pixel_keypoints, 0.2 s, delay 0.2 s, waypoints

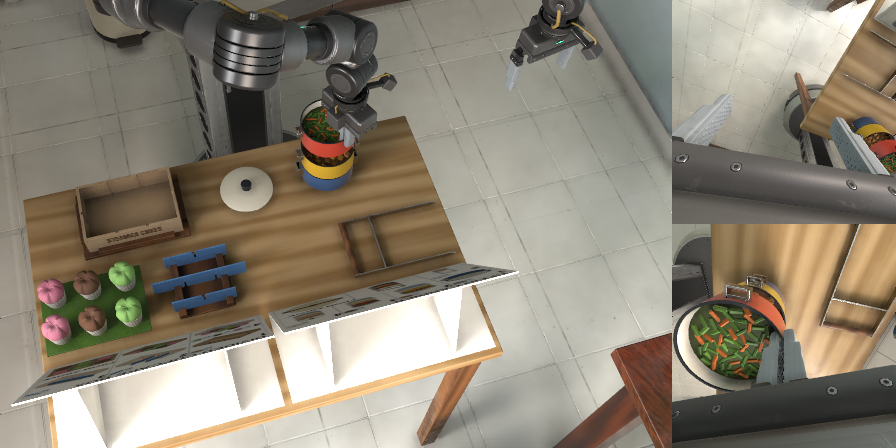R 22 -173 1580, -3 49 87, 66 66 -35, 3. L 383 -290 1487, -3 49 87, -89 39 -25, 110. Base. Camera 1475, 3 -49 -87

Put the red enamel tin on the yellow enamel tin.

R513319503507370503513377504 L715206500 B500500500
